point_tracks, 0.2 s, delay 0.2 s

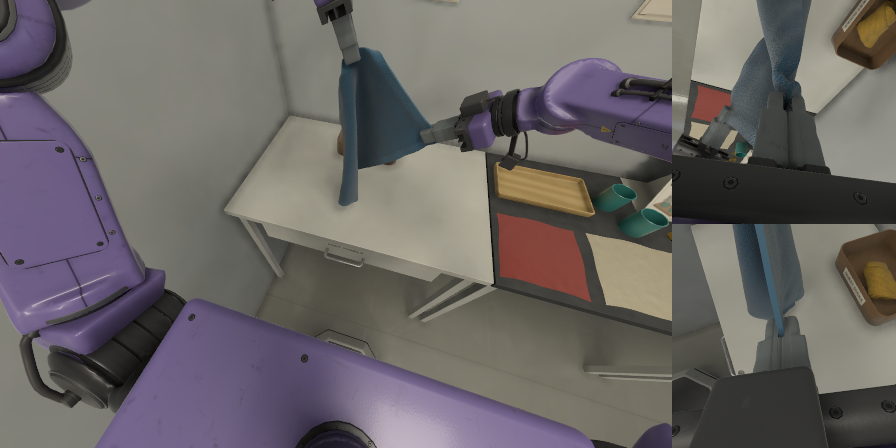R 198 -191 475, -62 -9 78, 51 -80 32, 3. L 28 -312 407, 35 39 85, 1 -91 42, 5. Base. Head 17 58. Camera 1474, 0 -53 -85
0: (494.5, 117.0, 0.381)
1: (426.1, 136.7, 0.472)
2: (430.2, 129.5, 0.479)
10: (324.8, -40.7, 0.305)
11: (350.1, 47.4, 0.412)
12: (350.3, 55.5, 0.402)
base: (0.000, 0.000, 0.000)
head: (0.296, 1.013)

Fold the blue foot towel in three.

0: (498.9, 37.9, 0.336)
1: (443.6, 94.1, 0.452)
2: (446.9, 85.8, 0.455)
10: (307.1, -22.5, 0.353)
11: (339.3, 45.7, 0.458)
12: (337.7, 53.4, 0.454)
head: (0.295, 1.013)
